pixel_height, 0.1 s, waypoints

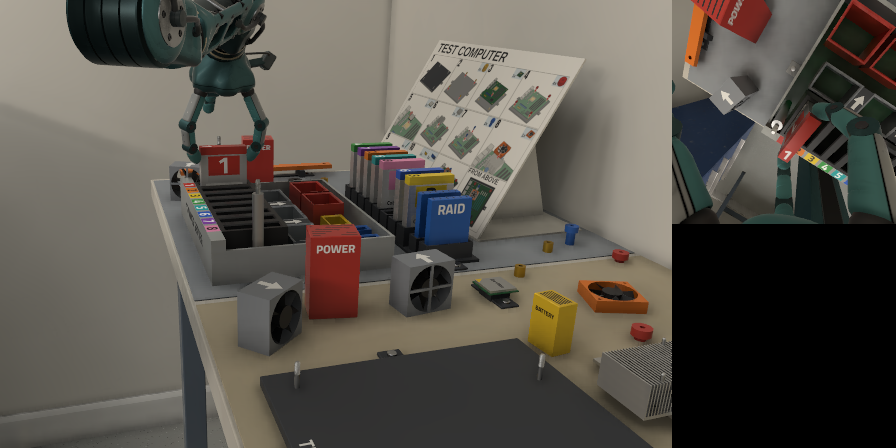R -171 216 1020, -7 98 19, 33 20 -92, 123, tips 0 -116 131, 40 23 155, -41 23 155. Base. Camera 331, 1 32 95, 100 -3 0

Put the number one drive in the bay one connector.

R219149106500500500486t500500501i482489496m518489496 B500500499
